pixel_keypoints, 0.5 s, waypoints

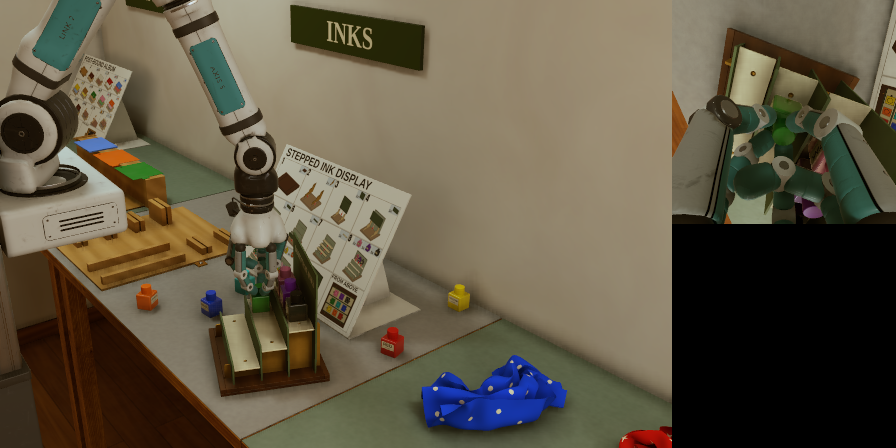R -140 111 1374, -1 93 37, 94 13 -31, 24, tips 0 -25 146, 16 -5 148, -12 -17 93, -9 12 148, -15 -6 147. Base. Camera 1617, 0 -92 -38

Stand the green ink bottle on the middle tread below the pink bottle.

R421498500412585501435592499t500500500i506498500m500500500r496505500l494498500 B500500500
